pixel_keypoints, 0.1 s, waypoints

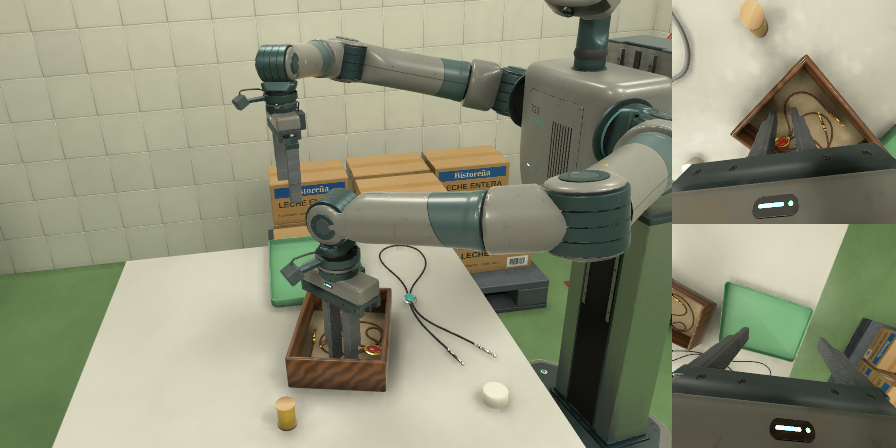R -101 -83 1267, 6 90 43, -27 -40 87, 128. L 13 222 979, 5 90 43, -72 -27 64, 26. Camera 651, -5 -90 -43

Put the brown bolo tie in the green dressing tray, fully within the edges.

R447361500460460500446424500 L504614505498695505517712505
